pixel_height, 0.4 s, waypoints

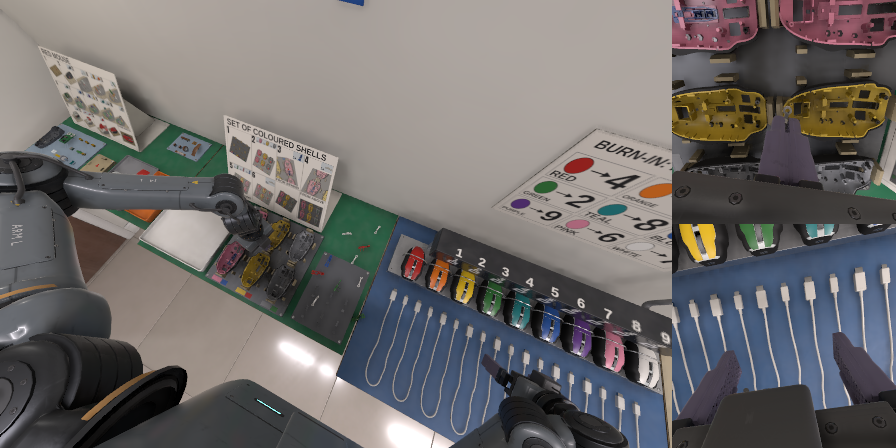R 423 646 -107, 14 94 31, 91 0 -42, 94. L -238 718 242, 0 100 0, 62 0 79, 2. Base. Head 25 66. Camera 794, 0 91 41, 100 0 0

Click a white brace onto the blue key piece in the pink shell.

R508371147500500500500 L236248066500461501498 B500500500 E499500
